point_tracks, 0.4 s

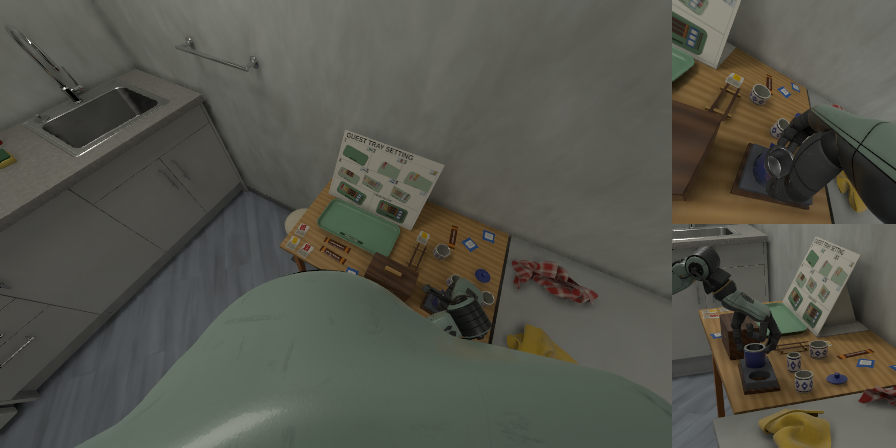R 373 254 752, -3 54 84, 76 -54 37, 54, tips 19 18 149, 31 91 150, 8 91 150, -13 50 73. Base. Camera 859, 0 -52 -85
0: (464.4, 288.2, 0.650)
1: (439.6, 306.0, 0.738)
2: (452.3, 291.4, 0.765)
3: (0.019, 0.018, 0.149)
4: (0.031, 0.091, 0.150)
5: (0.008, 0.091, 0.150)
6: (-0.013, 0.050, 0.073)
base: (0.000, 0.000, 0.000)

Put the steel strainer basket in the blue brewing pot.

0: (464.6, 288.1, 0.650)
1: (439.5, 306.2, 0.737)
2: (452.6, 291.1, 0.765)
3: (0.019, 0.017, 0.149)
4: (0.031, 0.092, 0.150)
5: (0.008, 0.092, 0.150)
6: (-0.013, 0.050, 0.074)
base: (0.000, 0.000, 0.001)
